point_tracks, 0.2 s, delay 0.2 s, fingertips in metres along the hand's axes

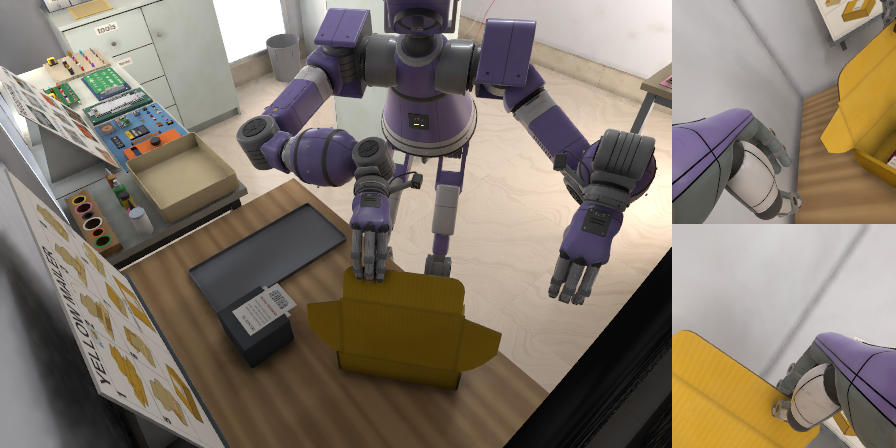R 67 82 774, -2 100 5, -14 5 -99, 0, tips 15 40 123, 22 52 126, 5 52 124, -13 50 123. L 366 97 756, -3 81 58, 52 -48 71, 30, tips 15 -24 124, 21 -70 125, 4 -69 125, -13 -70 121. Base. Camera 883, -8 -70 -71
0: (377.1, 200.1, 0.767)
1: (375.5, 271.3, 0.784)
2: (374.9, 273.1, 0.764)
3 thumb: (0.015, 0.040, 0.123)
4 index: (0.022, 0.052, 0.126)
5 middle: (0.005, 0.052, 0.124)
6 ring: (-0.013, 0.050, 0.123)
10: (585.1, 222.9, 0.686)
11: (562.1, 274.2, 0.773)
12: (556.8, 291.8, 0.738)
13 thumb: (0.015, -0.024, 0.124)
14 index: (0.021, -0.070, 0.125)
15 middle: (0.004, -0.069, 0.125)
16 ring: (-0.013, -0.070, 0.121)
base: (0.000, 0.000, 0.000)

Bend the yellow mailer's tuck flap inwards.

0: (379.3, 214.6, 0.830)
1: (376.4, 282.4, 0.812)
2: (375.9, 281.1, 0.793)
3 thumb: (0.018, 0.066, 0.111)
4 index: (0.020, 0.033, 0.118)
5 middle: (0.005, 0.046, 0.122)
6 ring: (-0.011, 0.044, 0.120)
10: (585.1, 224.0, 0.685)
11: (562.1, 275.0, 0.773)
12: (556.8, 292.9, 0.738)
13 thumb: (0.015, -0.025, 0.124)
